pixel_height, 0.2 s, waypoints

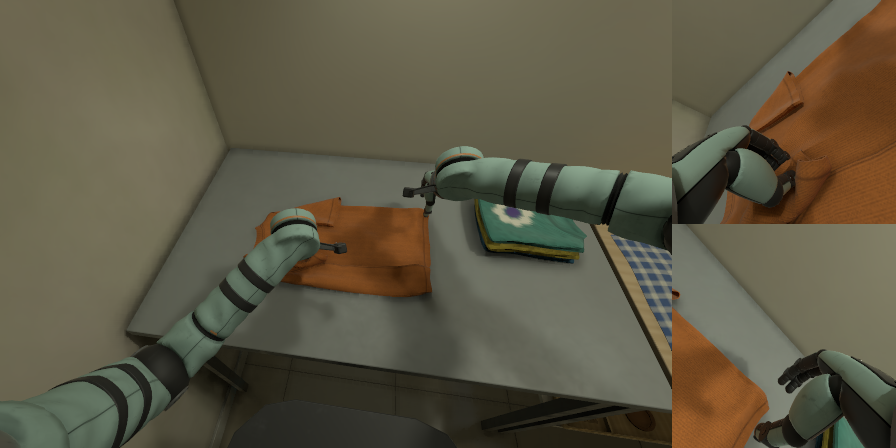R 202 513 470, 0 100 0, 13 0 99, 48, tips 13 9 105, 18 69 105, 3 69 105. L -75 581 373, 2 100 -10, 17 -10 -98, 0, tips 15 -39 100, 19 -50 104, 4 -49 104. Base. Head 8 46. Camera 596, -1 78 62, 100 1 0

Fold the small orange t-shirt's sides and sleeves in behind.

R425202083500500500501t500500500i500499500m500499500 L306253015501499500500t502479488i498521490m500510496 B500500500 E500500
